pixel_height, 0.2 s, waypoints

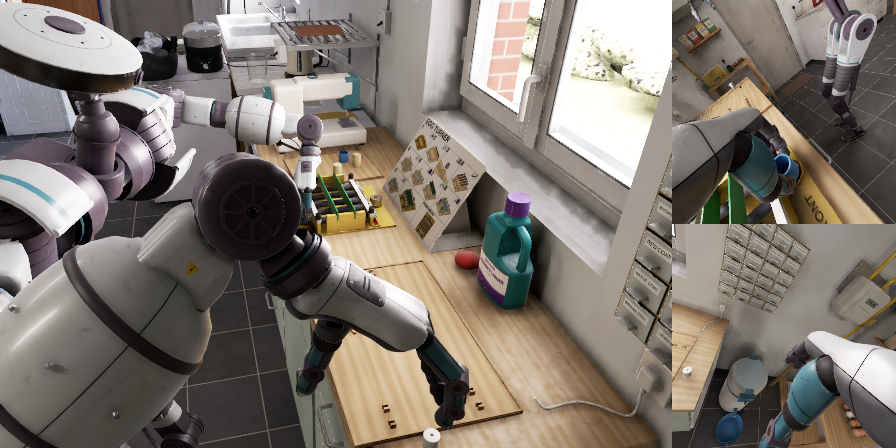R 44 444 398, 0 100 0, 99 0 -17, 119, tips 21 -14 152, 30 130 154, 6 130 155. L -95 862 1491, -1 100 0, -4 0 100, 30, tips 21 -33 153, 30 -83 155, 6 -84 154. Base. Camera 922, 0 52 85, 100 -1 0

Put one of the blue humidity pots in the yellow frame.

R374389478t500500500i500500500m500500500 L302211055500500500485t501484496i499512497m500505499 B500500500
